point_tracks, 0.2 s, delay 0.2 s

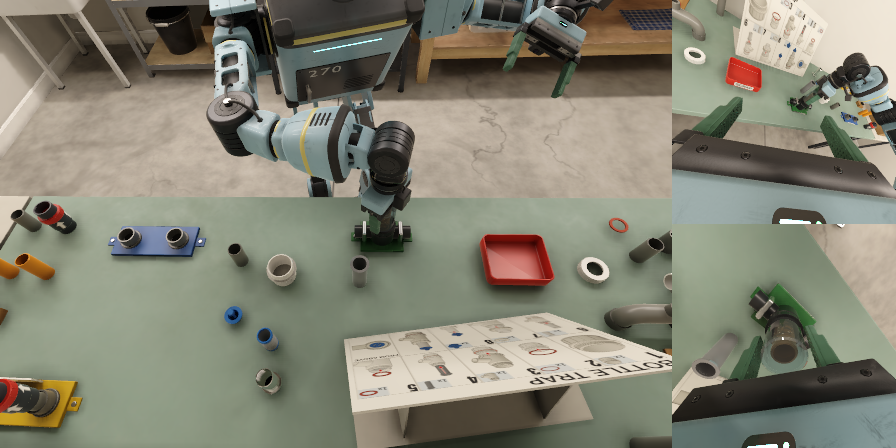R 104 -15 767, 5 52 85, 59 -70 40, 59. L 402 -297 716, -40 92 -3, -90 -40 -16, 110. Base. Camera 738, -5 -53 -85
0: (386.7, 181.4, 0.665)
1: (372.8, 228.7, 0.752)
2: (392.3, 203.6, 0.783)
10: (555.4, 23.5, 0.720)
11: (506.7, 61.7, 0.706)
12: (559.0, 91.3, 0.726)
base: (0.000, 0.000, 0.000)

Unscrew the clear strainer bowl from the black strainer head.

0: (386.8, 181.3, 0.666)
1: (364.5, 216.8, 0.768)
2: (400.9, 215.1, 0.766)
10: (555.4, 23.7, 0.720)
11: (506.6, 61.8, 0.706)
12: (558.9, 91.5, 0.726)
